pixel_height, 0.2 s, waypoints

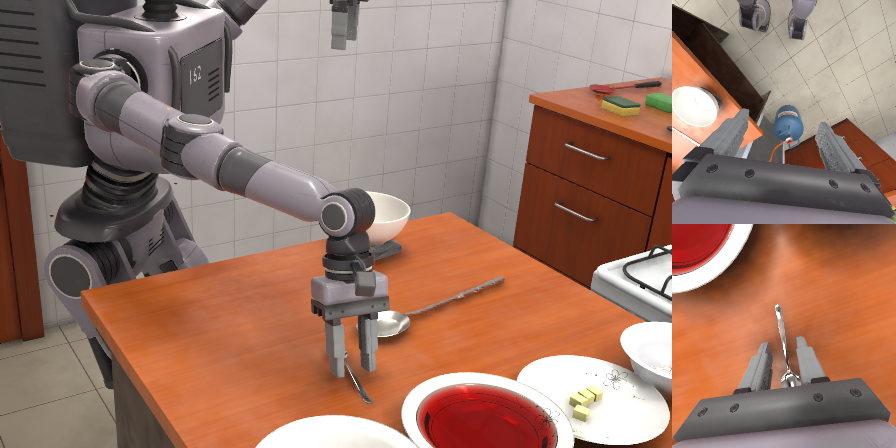R 55 626 952, 9 96 -25, -92 -1 -40, 36. L 34 328 1680, 0 100 0, 22 0 97, 94. Camera 650, 2 40 92, 100 -5 0

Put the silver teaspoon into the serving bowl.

R352367016500500500464 L343038322
